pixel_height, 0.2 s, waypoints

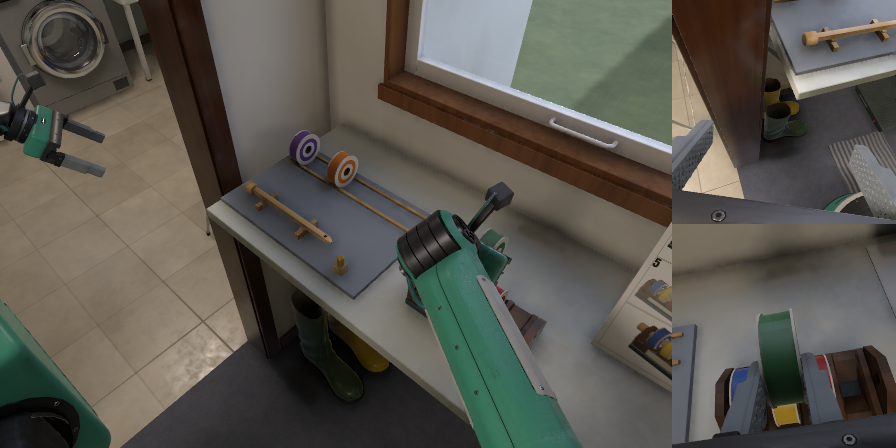R 208 557 472, 50 68 53, 72 0 -69, 28. L -498 556 759, 69 68 25, 34 0 -94, 110. Camera 741, -2 71 70, 100 3 0

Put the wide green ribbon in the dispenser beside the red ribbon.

R518291162504500496488 L097152185499500499500
